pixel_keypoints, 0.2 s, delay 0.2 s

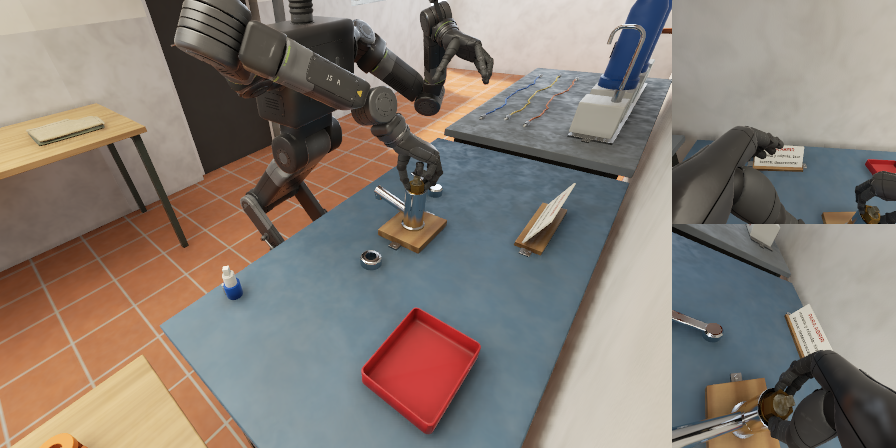R 189 -95 778, 7 80 60, 99 -12 5, 26, tips 14 27 124, 23 69 125, 7 68 125, -10 42 56, -22 41 51. L 315 -377 838, -25 96 -13, -86 -16 49, 96, tips 15 12 123, 21 -106 124, 4 -106 125, -13 -107 122, -28 -104 102. Base. Camera 546, -7 -80 -60

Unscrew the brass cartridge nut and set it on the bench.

R583364499573440494584434505t502522493i499486497m500488495r500500500l501500500 L631215500 B500500500
